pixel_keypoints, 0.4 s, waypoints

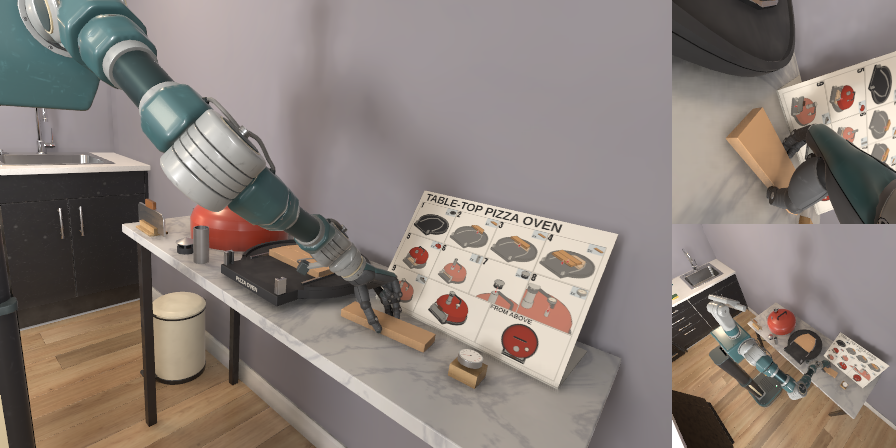R 105 205 827, 36 93 -7, 58 -16 80, 50, tips 16 16 124, 23 81 126, 6 80 125, -10 40 64, -21 39 58. Base. Camera 1284, 9 -96 -26

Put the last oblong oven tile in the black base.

R526546496540631503552618488t501532491i499483497m500480494r500500496l501501496 B500500500
